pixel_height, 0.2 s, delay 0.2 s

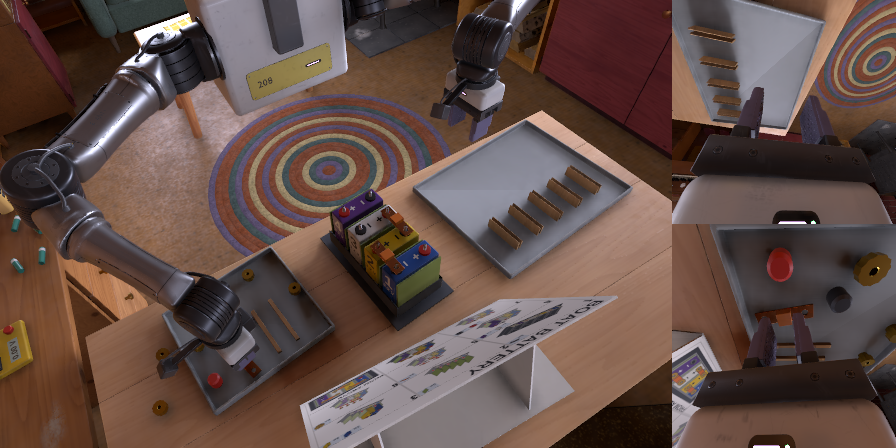R -248 754 303, 0 100 0, -72 0 70, 24. L 198 591 678, 0 100 0, -56 0 83, 47. Base. Camera 799, -8 79 61, 100 10 0

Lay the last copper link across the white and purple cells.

R241356026 L467123208 B500500500
